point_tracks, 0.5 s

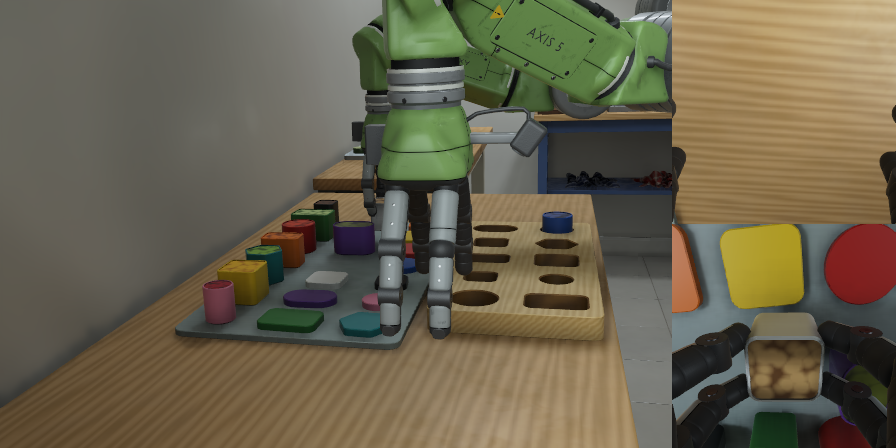R 83 -33 1228, 5 97 24, -28 25 -93, 39, tips 19 -27 146, 18 28 146, -18 28 146, -18 -28 146. L 78 52 621, 5 97 24, -28 24 -93, 126, tips 18 74 147, 18 -74 147, -18 -74 147, -18 74 147. Base. Camera 342, -5 -97 -24
0: (383.9, 129.3, 1.199)
1: (389.8, 198.9, 1.255)
2: (382.2, 206.8, 1.201)
3: (0.019, -0.027, 0.146)
4: (0.018, 0.028, 0.146)
5: (-0.018, 0.028, 0.146)
6: (-0.018, -0.028, 0.146)
10: (426.1, 140.8, 0.592)
11: (414.1, 317.7, 0.553)
12: (442.5, 259.9, 0.689)
13: (0.018, 0.074, 0.147)
14: (0.018, -0.074, 0.147)
15: (-0.018, -0.074, 0.147)
16: (-0.018, 0.074, 0.147)
base: (0.000, 0.000, 0.000)

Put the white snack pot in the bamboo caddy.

0: (457.8, 126.7, 1.125)
1: (460.4, 201.8, 1.174)
2: (456.9, 208.3, 1.133)
3: (0.018, -0.014, 0.142)
4: (0.018, 0.008, 0.140)
5: (-0.018, 0.008, 0.140)
6: (-0.018, -0.009, 0.140)
10: (427.3, 140.6, 0.592)
11: (415.1, 317.5, 0.553)
12: (443.3, 259.8, 0.689)
